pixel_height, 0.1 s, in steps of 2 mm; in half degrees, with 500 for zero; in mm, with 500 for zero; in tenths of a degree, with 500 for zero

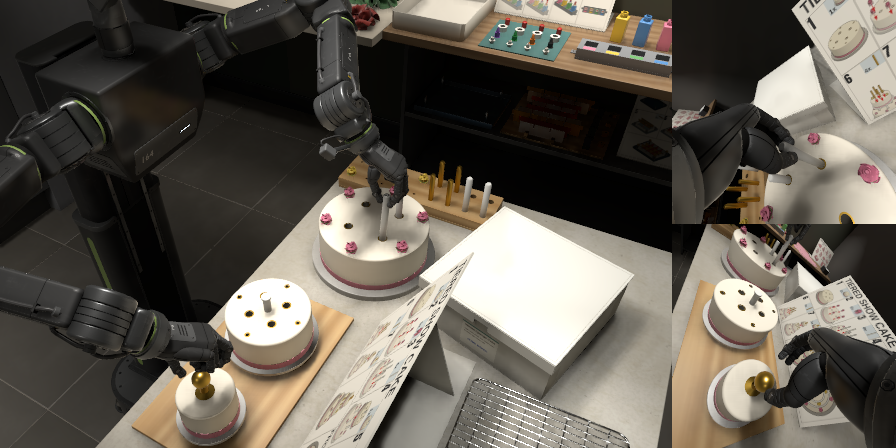R -224 754 522, 0 100 0, 92 0 40, 44, tips 13 11 104, 20 67 105, 5 68 105, -8 34 56, -18 32 50. L 79 713 858, 0 100 0, -93 0 36, 7, tips 13 -29 104, 19 -49 105, 5 -48 105, -9 -36 47, -18 -35 43. Base. Camera 1811, -2 67 74, 100 2 0

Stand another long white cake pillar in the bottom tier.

R199364529t500500500m500500500r500500500l500500500 L386201547500500500493t500492497i499505498m500505498r500501500l500501501 B500500500
